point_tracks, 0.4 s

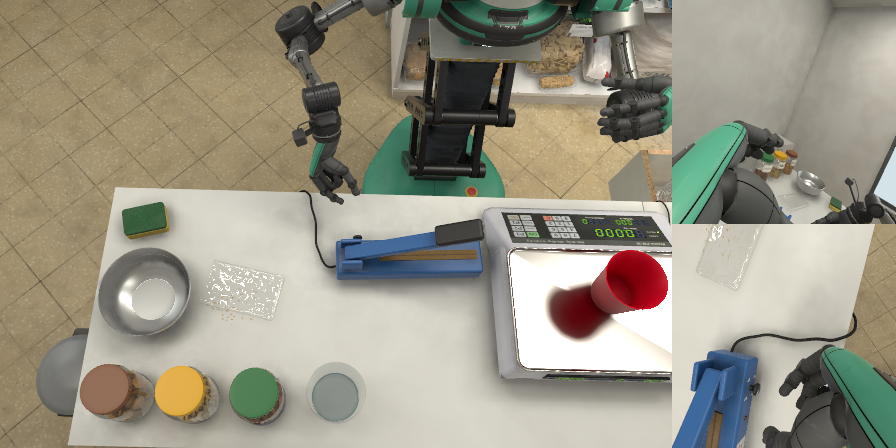R 22 -62 1236, 64 73 24, -63 32 70, 21, tips 15 21 124, 16 71 125, 6 43 75, -10 40 66, -21 39 60. L 457 -211 967, -92 -8 38, 34 -63 70, 96, tips 15 12 123, 21 -106 124, 4 -106 125, -13 -107 122, -28 -104 102. Camera 1236, 2 -38 -93
0: (309.2, 151.3, 1.207)
1: (351.6, 190.5, 1.222)
2: (339.2, 197.3, 1.251)
3: (0.015, 0.021, 0.124)
4: (0.016, 0.071, 0.125)
5: (0.006, 0.043, 0.075)
6: (-0.010, 0.040, 0.066)
7: (-0.021, 0.039, 0.060)
10: (689.8, 97.4, 0.921)
11: (607.7, 81.4, 1.007)
12: (606.8, 114.6, 0.926)
13: (0.015, 0.012, 0.123)
14: (0.021, -0.106, 0.124)
15: (0.004, -0.106, 0.125)
16: (-0.013, -0.107, 0.122)
17: (-0.028, -0.104, 0.102)

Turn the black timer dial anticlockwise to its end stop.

0: (310.8, 175.0, 1.265)
1: (353.0, 210.3, 1.278)
2: (341.8, 216.6, 1.309)
4: (0.016, 0.072, 0.125)
7: (-0.021, 0.039, 0.059)
10: (689.8, 97.4, 0.921)
11: (607.7, 81.4, 1.007)
12: (606.7, 114.6, 0.926)
